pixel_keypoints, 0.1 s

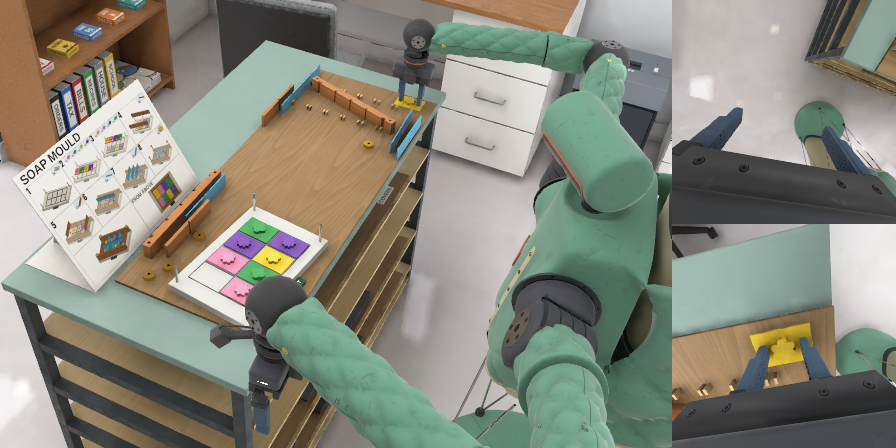R 216 -363 2254, -5 73 68, 92 31 -26, 44. L -91 267 1211, -5 73 68, 32 -64 70, 110. Base. Camera 1289, 5 -73 -68

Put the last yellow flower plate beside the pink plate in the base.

R578259500569310498576314502 L441682500 B500500500
